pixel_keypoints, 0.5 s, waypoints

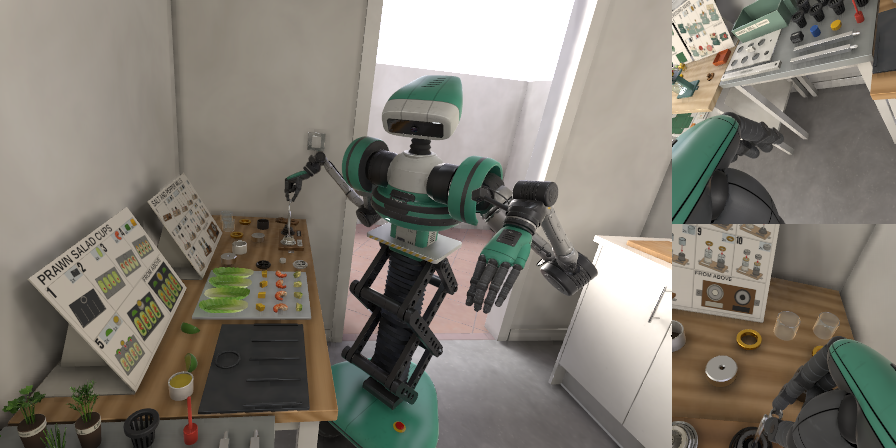R -200 -114 1566, -16 99 -4, -98 -15 13, 1, tips 15 35 125, 16 57 127, 7 44 66, -10 42 59, -21 40 54. L 298 136 709, -10 94 33, 68 -18 71, 96, tips 15 12 123, 21 -106 124, 4 -106 125, -13 -107 122, -28 -104 102. Base. Camera 1397, 10 -94 -33

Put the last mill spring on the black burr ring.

R457426498454466499452465498t501508498i501492498m500500500r500499501l500500500 L661517500 B500500500
